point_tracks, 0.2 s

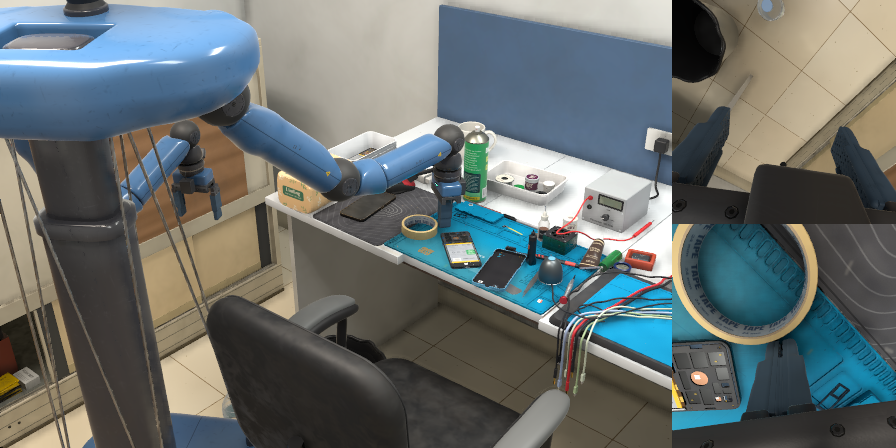R 273 -6 2057, 1 88 48, -18 -47 86, 2. L -359 -31 2151, 8 86 50, -95 -9 31, 94. Base. Camera 1774, -4 -87 -49
0: (445.7, 177.8, 1.999)
1: (444.5, 222.7, 2.048)
2: (441.9, 218.7, 2.067)
10: (191.1, 170.5, 2.091)
11: (179.6, 209.3, 2.169)
12: (218.3, 213.0, 2.134)
base: (0.000, 0.000, 0.000)

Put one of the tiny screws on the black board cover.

0: (446.1, 173.1, 1.992)
1: (444.7, 218.1, 2.042)
2: (442.4, 214.3, 2.059)
10: (191.2, 170.5, 2.091)
11: (179.6, 209.3, 2.169)
12: (218.3, 213.0, 2.134)
